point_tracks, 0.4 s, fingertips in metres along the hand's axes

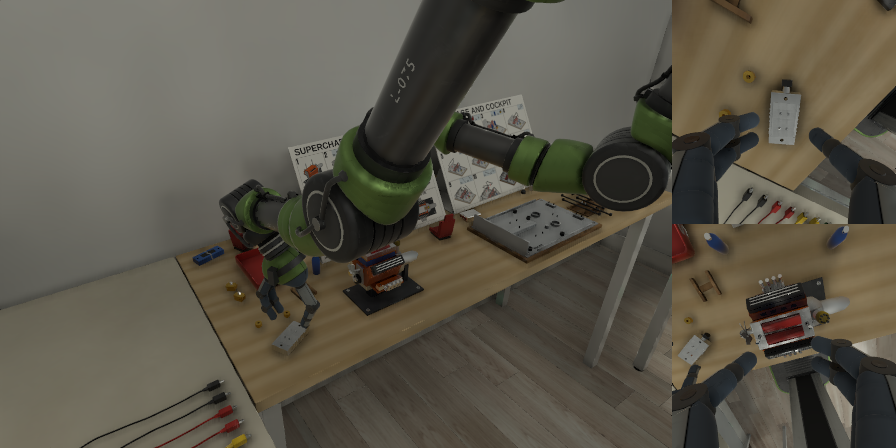R 91 19 907, 5 86 51, 93 -22 28, 55, tips 0 -37 145, 12 36 146, -12 35 146. L -90 178 862, 3 87 49, 86 23 -45, 51, tips 0 35 145, 12 -33 147, -12 -33 147. Base. Camera 1421, -3 -87 -50
0: (379.4, 179.0, 0.846)
1: (362.5, 236.5, 0.896)
2: (395.7, 228.1, 0.918)
3 thumb: (0.000, -0.037, 0.145)
4 index: (0.012, 0.036, 0.146)
5 middle: (-0.012, 0.035, 0.146)
10: (283.5, 263.5, 0.803)
11: (304.1, 320.0, 0.846)
12: (274.4, 308.5, 0.878)
13 thumb: (0.000, 0.035, 0.145)
14 index: (0.012, -0.033, 0.147)
15 middle: (-0.012, -0.033, 0.147)
base: (0.000, 0.000, 0.000)

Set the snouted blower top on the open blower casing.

0: (379.2, 178.7, 0.846)
1: (362.5, 236.2, 0.896)
2: (395.5, 227.9, 0.917)
4 index: (0.012, 0.035, 0.146)
5 middle: (-0.012, 0.036, 0.146)
10: (283.4, 274.1, 0.810)
11: (303.7, 329.6, 0.854)
12: (274.4, 317.8, 0.885)
13 thumb: (0.000, 0.034, 0.145)
14 index: (0.012, -0.033, 0.146)
